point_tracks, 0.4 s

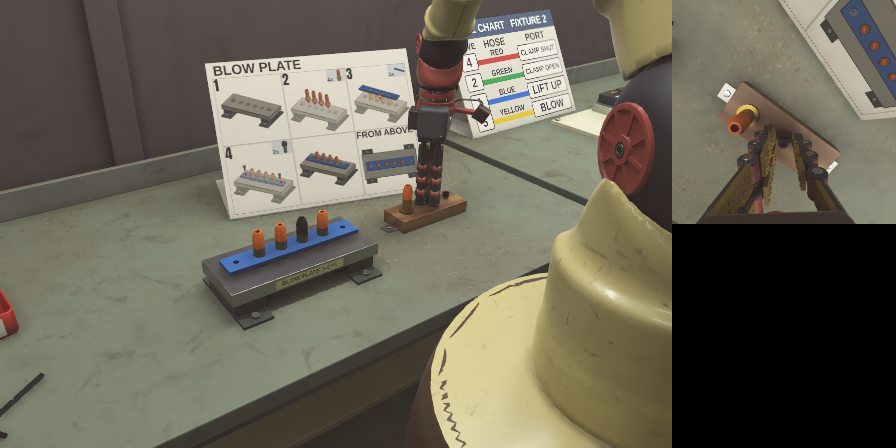R 178 -60 1096, 0 87 49, 29 -47 83, 20. Base. Camera 1392, 0 -87 -49
0: (433.2, 131.9, 1.037)
1: (426.5, 196.1, 1.079)
2: (429.7, 187.1, 1.113)
base: (0.000, 0.000, 0.000)

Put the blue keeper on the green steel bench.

0: (433.8, 129.1, 1.034)
1: (427.0, 193.6, 1.076)
2: (430.3, 184.6, 1.110)
